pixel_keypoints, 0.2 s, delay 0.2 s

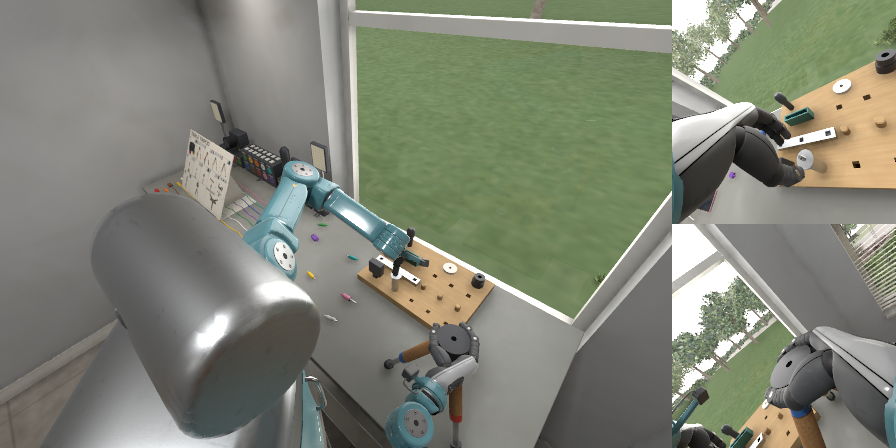R 247 229 680, 9 -58 81, 100 3 -9, 35, tips 16 21 123, 24 74 124, 6 68 124. L 185 123 945, 5 75 66, -28 65 -71, 46, tips 15 -16 124, 24 -77 126, 7 -78 125. Base. Camera 863, -6 -76 -65

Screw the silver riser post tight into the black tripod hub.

R624737500602655500622656502t500518497i499489499m500492497 L562517506558571507560550501t500501500i500500500m500500500 B500500500
